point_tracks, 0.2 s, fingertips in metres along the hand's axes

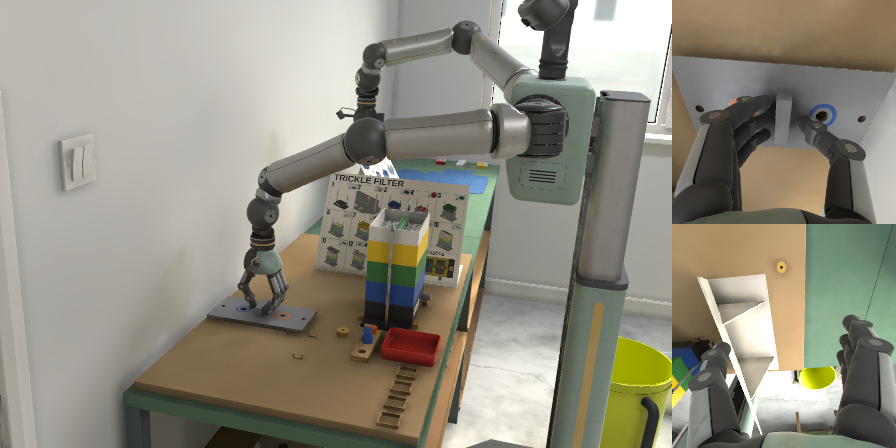R 88 -220 2136, -4 95 30, 27 -28 92, 126, tips 0 -74 145, 23 73 147, 0 73 147, -23 73 147. L -181 195 1675, -4 96 29, -96 -12 26, 30, tips 0 25 145, 23 -23 147, 0 -23 147, -23 -23 147. Base. Camera 739, 4 -96 -29
0: (365.0, 114.7, 2.100)
1: (357.4, 157.3, 2.068)
2: (368.3, 148.9, 2.203)
3 thumb: (0.000, -0.074, 0.145)
4 index: (0.023, 0.073, 0.147)
5 middle: (0.000, 0.073, 0.147)
6 ring: (-0.023, 0.073, 0.147)
10: (261.6, 256.4, 1.640)
11: (251.9, 300.9, 1.682)
12: (270.7, 303.9, 1.669)
13 thumb: (0.000, 0.025, 0.145)
14 index: (0.023, -0.023, 0.147)
15 middle: (0.000, -0.023, 0.147)
16 ring: (-0.023, -0.023, 0.147)
base: (0.000, 0.000, 0.000)

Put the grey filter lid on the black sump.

0: (365.1, 114.6, 2.100)
1: (357.5, 157.3, 2.068)
2: (368.4, 148.8, 2.203)
4 index: (0.023, 0.072, 0.147)
5 middle: (0.000, 0.072, 0.147)
6 ring: (-0.023, 0.073, 0.146)
10: (261.7, 257.6, 1.641)
11: (251.9, 301.9, 1.683)
12: (270.7, 304.9, 1.670)
14 index: (0.023, -0.022, 0.147)
